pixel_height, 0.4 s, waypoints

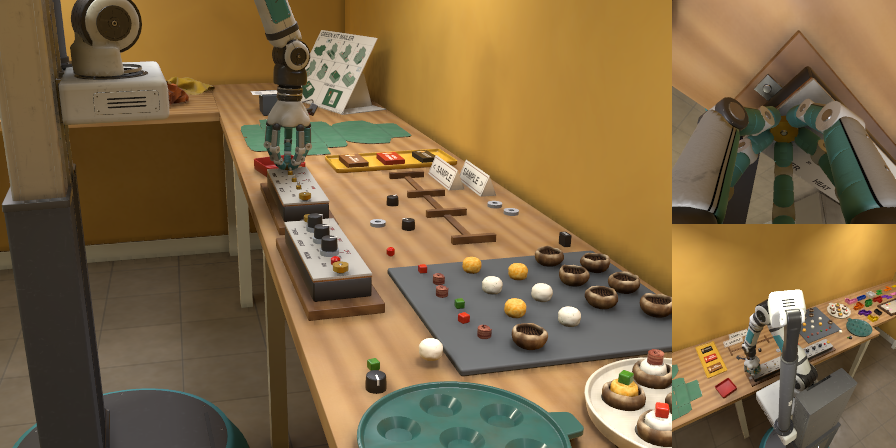R -119 452 1770, -6 100 -4, 5 -3 -100, 20, tips 0 -19 146, 17 -6 147, 10 15 146, -11 14 146, -16 -6 146. Base. Camera 528, 0 32 95, 100 1 0

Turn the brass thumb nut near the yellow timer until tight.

R287162076500599500501t500499500i501500500m501500500r500500500l500499500 B500500500
